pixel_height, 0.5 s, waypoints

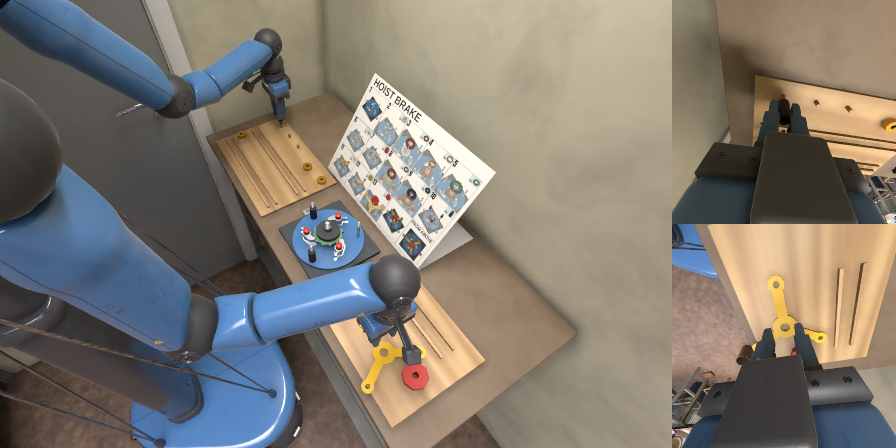R 81 711 256, 0 100 0, 87 0 50, 30. L -190 724 980, 0 100 0, 51 0 -86, 17. Base. Camera 790, -1 80 60, 100 1 0

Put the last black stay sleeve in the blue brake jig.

R381333080 L286110123500500500494 B500500500
